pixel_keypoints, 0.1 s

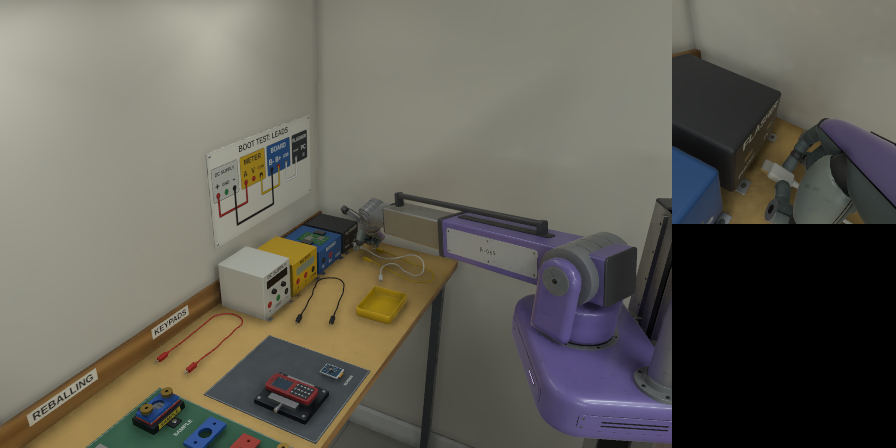R 75 82 1812, -36 79 49, 46 -30 83, 0, tips 18 35 103, 19 62 105, 7 32 70, -8 28 64, -17 31 56. Base. Camera 845, 0 -91 -41

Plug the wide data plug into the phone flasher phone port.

R533492499517536502521533501t501506497i501494497m500500500r500500498l501500501 B500500500
